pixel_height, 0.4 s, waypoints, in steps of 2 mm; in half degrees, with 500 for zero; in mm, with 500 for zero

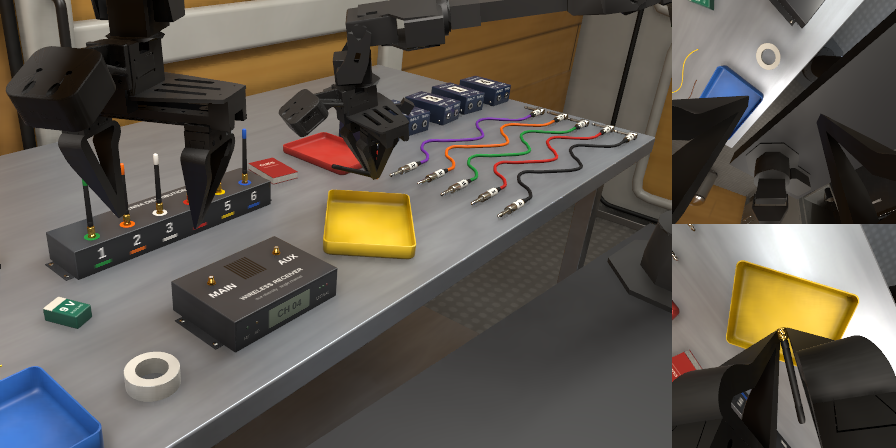R 67 358 862, 15 97 17, 49 8 -87, 8. L -131 242 483, 4 100 -1, 96 -4 -27, 66. Camera 1305, 2 46 89, 100 -5 0

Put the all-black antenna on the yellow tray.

R382184458509494475498 L155208531500500500500
